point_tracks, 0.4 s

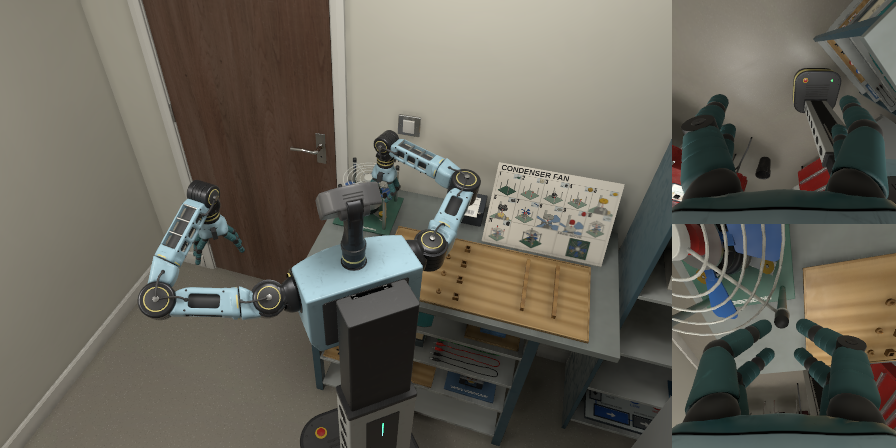R 171 -104 1936, 1 76 65, 89 29 -36, 25, tips 18 -20 131, 19 20 131, -19 20 131, -19 -19 131. L -350 80 1602, 4 73 68, 94 -26 23, 112, tips 19 66 131, 19 -66 131, -19 -66 131, -19 66 131. Base. Camera 1457, -4 -73 -69
0: (384.1, 166.6, 1.858)
1: (376.9, 192.5, 1.944)
2: (388.2, 195.9, 1.928)
3: (0.018, -0.020, 0.131)
4: (0.019, 0.020, 0.131)
5: (-0.019, 0.020, 0.131)
6: (-0.019, -0.019, 0.131)
10: (209.8, 220.2, 1.519)
11: (239.3, 243.7, 1.617)
12: (195.7, 255.7, 1.586)
13: (0.019, 0.066, 0.131)
14: (0.019, -0.066, 0.131)
15: (-0.019, -0.066, 0.131)
16: (-0.019, 0.066, 0.131)
base: (0.000, 0.000, 0.000)

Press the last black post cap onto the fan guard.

0: (392.3, 165.1, 1.796)
1: (382.4, 191.4, 1.884)
2: (398.4, 196.0, 1.863)
3: (0.018, -0.028, 0.131)
4: (0.019, 0.029, 0.131)
5: (-0.019, 0.028, 0.131)
6: (-0.019, -0.028, 0.131)
10: (209.8, 220.3, 1.519)
11: (239.3, 243.8, 1.616)
12: (195.7, 255.8, 1.586)
